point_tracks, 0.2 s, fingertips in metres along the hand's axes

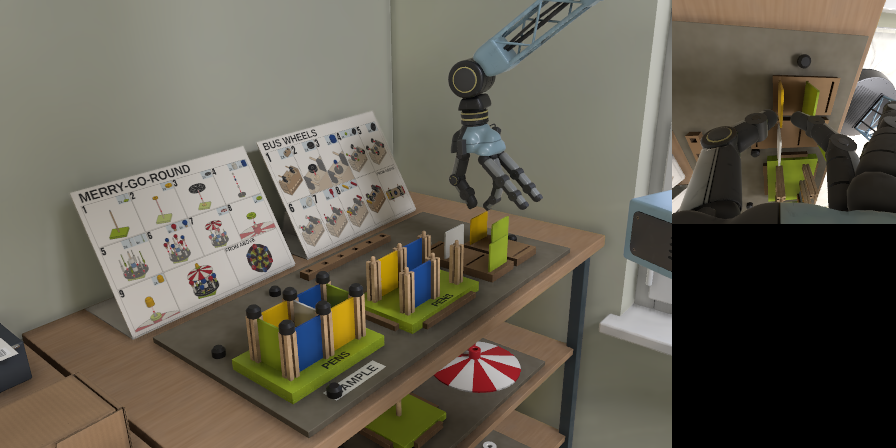R 329 -55 1487, 13 95 29, 71 12 -69, 18, tips 0 -21 176, 30 125 157, 0 20 178, -30 125 157. Camera 627, -5 -93 -36
0: (475.6, 147.5, 1.452)
1: (471.8, 198.3, 1.500)
2: (486.0, 199.9, 1.474)
3 thumb: (0.000, -0.021, 0.176)
4 index: (0.030, 0.125, 0.157)
5 middle: (0.000, 0.020, 0.178)
6 ring: (-0.030, 0.125, 0.157)

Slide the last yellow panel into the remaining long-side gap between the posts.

0: (475.6, 149.1, 1.452)
1: (471.8, 199.7, 1.501)
2: (486.1, 201.4, 1.475)
3 thumb: (0.000, -0.022, 0.175)
4 index: (0.030, 0.124, 0.157)
5 middle: (0.000, 0.019, 0.178)
